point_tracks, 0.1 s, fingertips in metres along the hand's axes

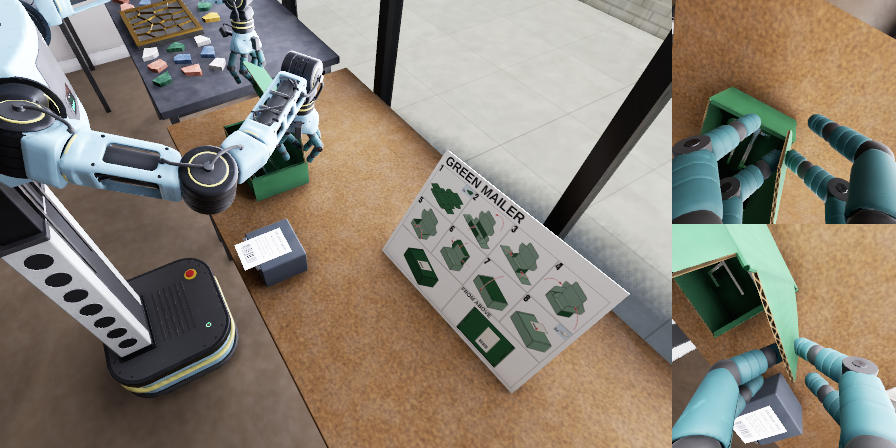R -91 -179 982, -10 57 82, 99 8 7, 0, tips 18 0 127, 19 15 131, -19 28 131, -19 -28 131. L -255 -434 1184, -2 71 71, 58 -57 58, 41, tips 18 28 131, 19 -28 131, -19 -7 129, -19 7 129. Base. Camera 1629, -1 -61 -79
0: (299.3, 111.1, 0.885)
1: (293.8, 149.8, 0.982)
2: (301.9, 150.5, 0.983)
3 thumb: (0.018, 0.000, 0.127)
4 index: (0.019, 0.015, 0.131)
5 middle: (-0.019, 0.028, 0.131)
6 ring: (-0.019, -0.028, 0.131)
10: (243.1, 34.0, 1.099)
11: (255.9, 72.6, 1.201)
12: (241.5, 79.9, 1.166)
13 thumb: (0.018, 0.028, 0.131)
14 index: (0.019, -0.028, 0.131)
15 middle: (-0.019, -0.007, 0.129)
16 ring: (-0.019, 0.007, 0.129)
base: (0.000, 0.000, 0.000)

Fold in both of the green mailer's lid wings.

0: (294.1, 115.3, 0.885)
1: (285.7, 149.4, 0.986)
2: (293.5, 151.8, 0.987)
3 thumb: (0.018, 0.008, 0.122)
4 index: (0.019, 0.003, 0.127)
10: (239.0, 36.8, 1.101)
11: (250.7, 77.5, 1.197)
12: (238.8, 83.9, 1.154)
13 thumb: (0.018, 0.029, 0.131)
14 index: (0.019, -0.029, 0.131)
15 middle: (-0.019, 0.005, 0.123)
16 ring: (-0.019, -0.004, 0.123)
